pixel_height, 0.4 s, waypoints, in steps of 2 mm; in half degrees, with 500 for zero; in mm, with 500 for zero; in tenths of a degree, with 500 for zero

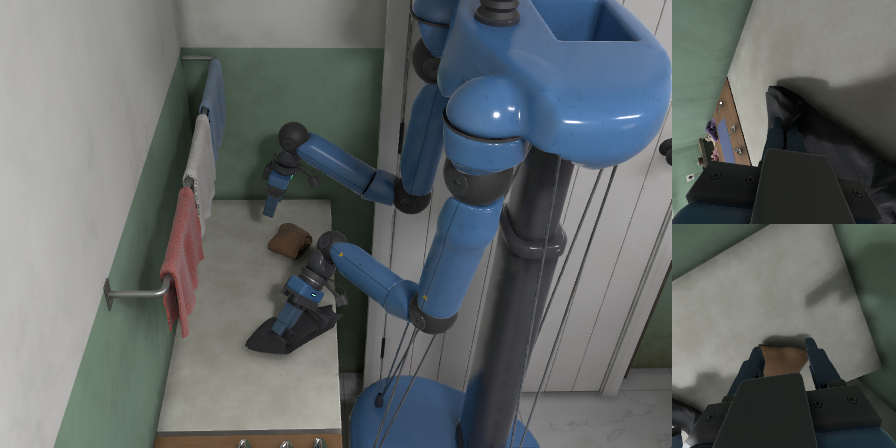R -145 1122 1516, -26 96 6, 22 0 97, 60. L -104 1201 1142, -52 65 -55, 45 76 48, 8. Base. Camera 2014, 1 62 79, 100 -2 0

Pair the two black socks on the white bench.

R272203446 L280329404499501501498 B499501500
